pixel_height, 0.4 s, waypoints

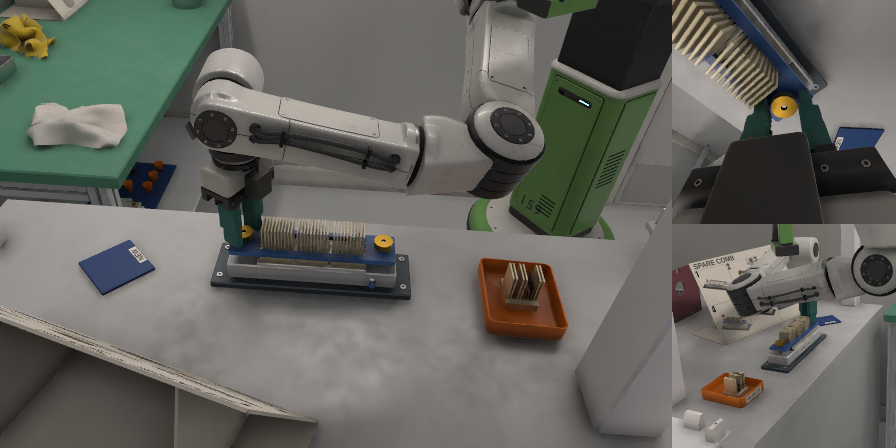R -114 525 601, 0 100 0, -55 0 -84, 33. Base. Camera 608, 3 65 76, 100 -4 0

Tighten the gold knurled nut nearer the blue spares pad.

R242228083500500500467 B500500500
